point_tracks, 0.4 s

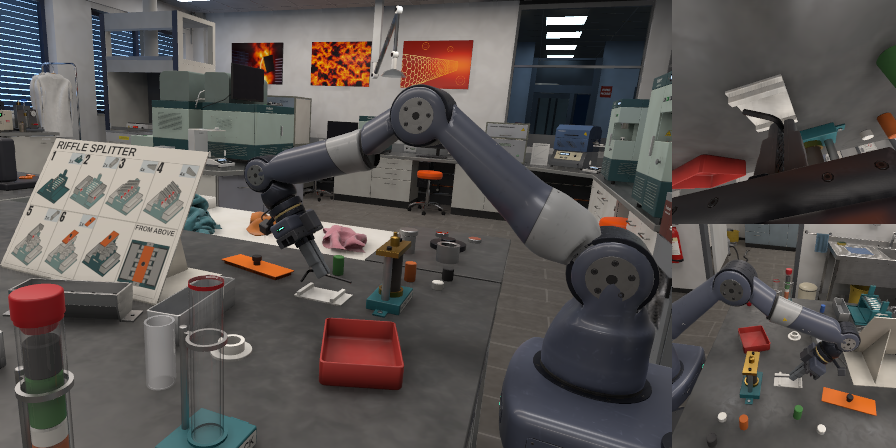R -29 92 926, 50 87 -5, 41 -18 90, 4. Base. Camera 341, 5 -97 -22
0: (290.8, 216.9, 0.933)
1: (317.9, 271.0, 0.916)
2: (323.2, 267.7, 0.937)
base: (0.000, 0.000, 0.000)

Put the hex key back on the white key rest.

0: (289.1, 228.7, 0.939)
1: (318.4, 281.3, 0.922)
2: (322.8, 278.3, 0.940)
